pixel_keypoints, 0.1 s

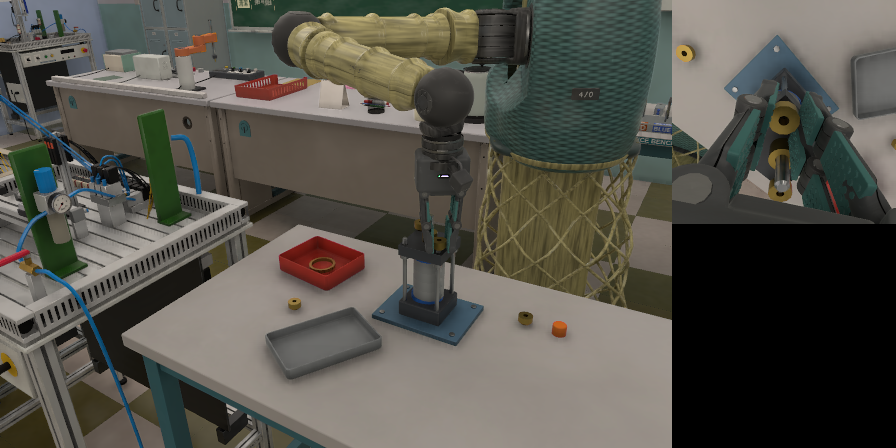R 171 21 930, 5 90 43, -100 2 7, 22. Base. Camera 607, -5 -90 -43

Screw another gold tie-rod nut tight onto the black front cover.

R604419501610522495593518506 B500500500
